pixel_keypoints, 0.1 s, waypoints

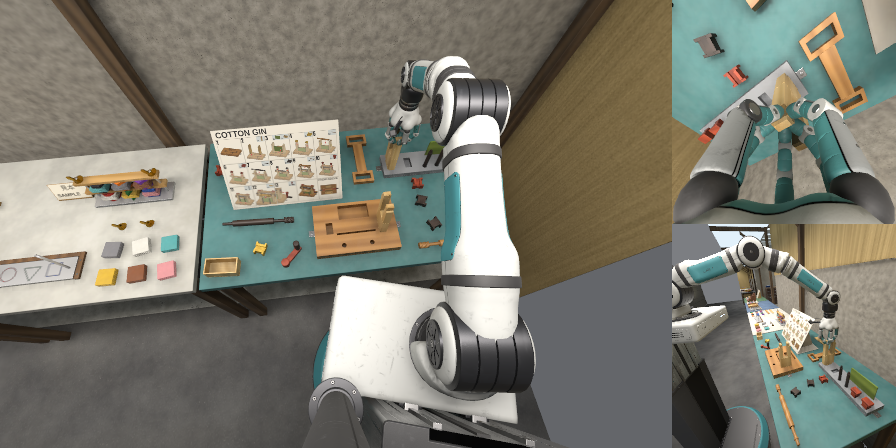R 220 -299 1033, 0 43 90, -11 -89 43, 10, tips 0 -14 146, 16 -4 146, 6 11 146, -6 11 145, -17 -4 146. Base. Camera 1797, 0 -43 -90

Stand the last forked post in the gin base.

R572315455565365458562351463t500525483i467510473m484471474r516473476l533508475
